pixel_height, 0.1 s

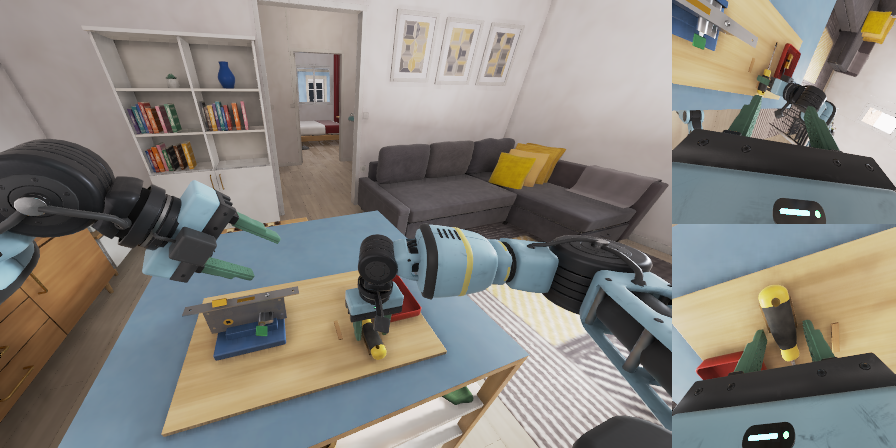R 80 475 322, 2 100 -3, -98 1 -22, 51. L -118 212 270, 61 68 40, 59 -73 34, 60. Base. Camera 507, 0 51 86, 100 0 0

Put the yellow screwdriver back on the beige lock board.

R370325049 L257254295 B500500500
